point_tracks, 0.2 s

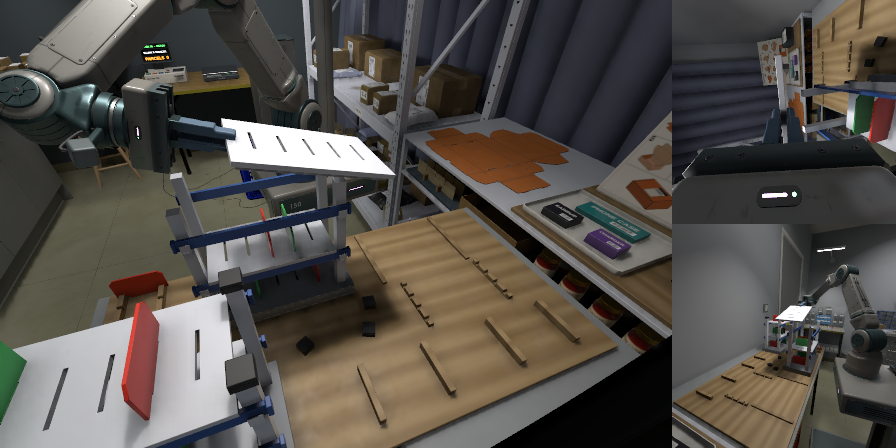R -158 -122 447, 95 9 29, -24 80 54, 8. Base. Camera 1420, -1 -78 -63
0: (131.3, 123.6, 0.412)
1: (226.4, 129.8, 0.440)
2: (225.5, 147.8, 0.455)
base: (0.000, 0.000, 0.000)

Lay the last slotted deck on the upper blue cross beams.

0: (98.2, 116.0, 0.420)
1: (193.2, 123.3, 0.447)
2: (193.7, 136.5, 0.458)
